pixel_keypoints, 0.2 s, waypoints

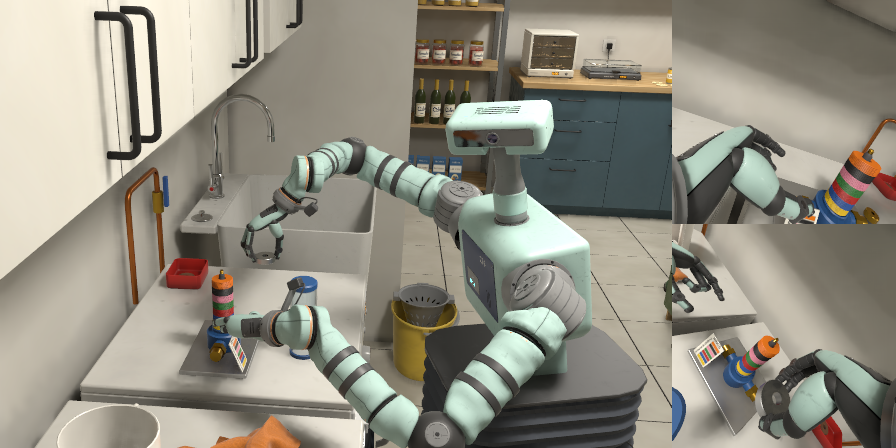R -157 68 1582, -2 94 35, -99 4 -15, 35, tips 12 11 104, 21 59 106, 5 59 105. L -195 187 1412, -30 6 95, 95 -9 30, 41, tips 13 -3 104, 12 -76 105, 5 -37 62. Base. Camera 832, 2 -93 -36

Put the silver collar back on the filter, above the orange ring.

R401456470411535471392537471t502518497i498490498m500493498 L411649501413640500385646501t500501500i500500500m500500499 B500500500
